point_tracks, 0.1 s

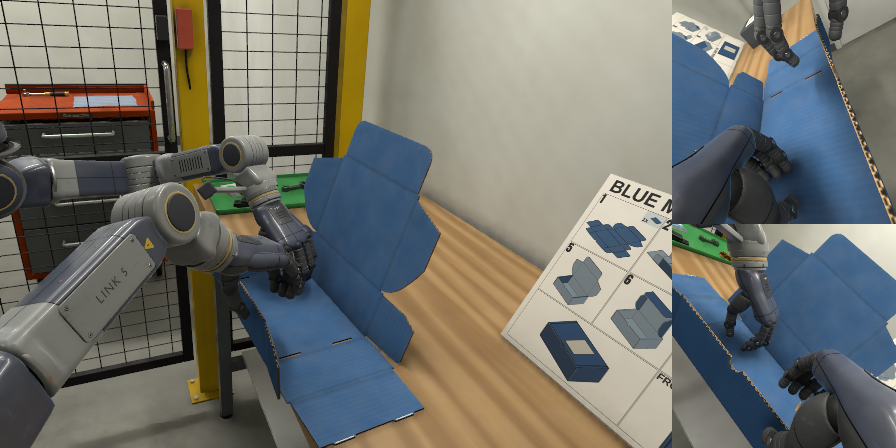R -110 109 704, 8 83 55, 64 -47 61, 48, tips 16 18 124, 21 81 125, 4 82 125, -12 82 122, -28 84 109. L -101 101 883, -4 91 40, -74 -30 60, 26, tips 13 -28 123, 21 -68 125, 4 -70 125, -13 -72 122, -27 -74 109. Base. Camera 1321, 6 -91 -40
0: (243.3, 229.8, 0.638)
1: (240.7, 312.0, 0.683)
2: (275.7, 285.4, 0.725)
3: (0.016, 0.018, 0.124)
4: (0.021, 0.081, 0.125)
5: (0.004, 0.082, 0.125)
6: (-0.012, 0.082, 0.122)
7: (-0.028, 0.084, 0.109)
10: (279.0, 217.8, 0.835)
11: (270.8, 274.0, 0.897)
12: (287.8, 283.5, 0.869)
13: (0.013, -0.028, 0.123)
14: (0.021, -0.068, 0.125)
15: (0.004, -0.070, 0.125)
16: (-0.013, -0.072, 0.122)
17: (-0.027, -0.074, 0.109)
base: (0.000, 0.000, 0.000)

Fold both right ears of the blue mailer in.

0: (244.6, 235.0, 0.610)
1: (235.0, 321.3, 0.653)
2: (279.2, 292.9, 0.697)
3: (0.015, 0.011, 0.124)
4: (0.021, 0.083, 0.125)
5: (0.004, 0.083, 0.125)
6: (-0.012, 0.084, 0.122)
7: (-0.028, 0.086, 0.109)
10: (279.1, 225.3, 0.841)
11: (269.4, 279.8, 0.905)
12: (287.8, 290.6, 0.874)
13: (0.015, -0.025, 0.125)
14: (0.021, -0.071, 0.125)
16: (-0.013, -0.071, 0.122)
17: (-0.027, -0.073, 0.109)
